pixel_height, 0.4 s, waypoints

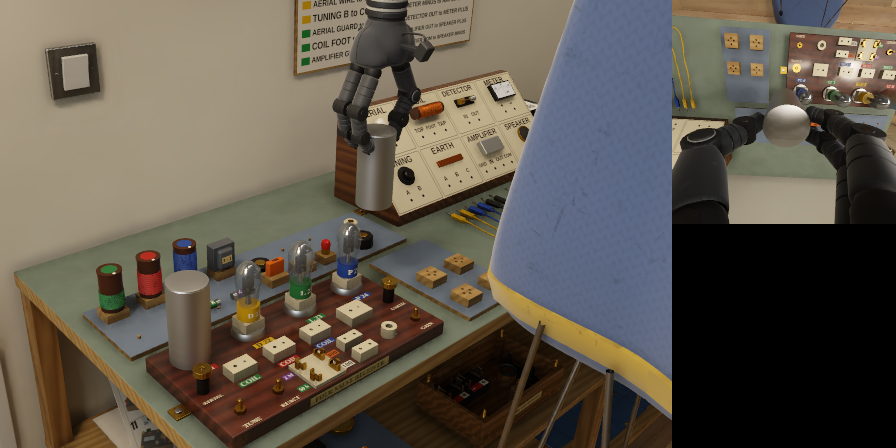R 81 390 1106, 0 100 0, -73 0 -68, 48, tips 0 -35 176, 15 37 178, -15 36 178. Base. Camera 670, 2 44 90, 100 -4 0

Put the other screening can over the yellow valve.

R307142296499500501485t500538484i500467489m500468490 B500500500
